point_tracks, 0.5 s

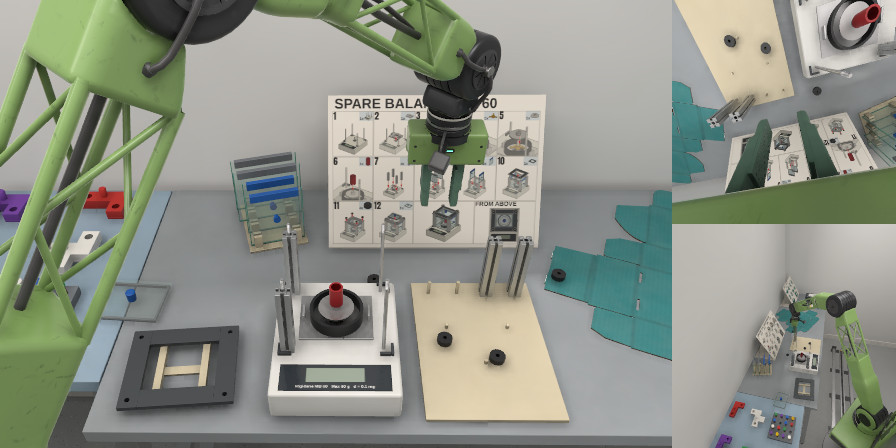R 162 -34 955, 1 77 64, -100 -1 2, 34. Base. Camera 814, -1 -77 -64
0: (445.4, 136.8, 0.878)
1: (454.0, 201.8, 0.955)
2: (420.1, 201.6, 0.956)
base: (0.000, 0.000, 0.000)

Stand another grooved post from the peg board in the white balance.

0: (508.9, 153.0, 0.909)
1: (512.7, 214.7, 0.985)
2: (479.8, 214.6, 0.986)
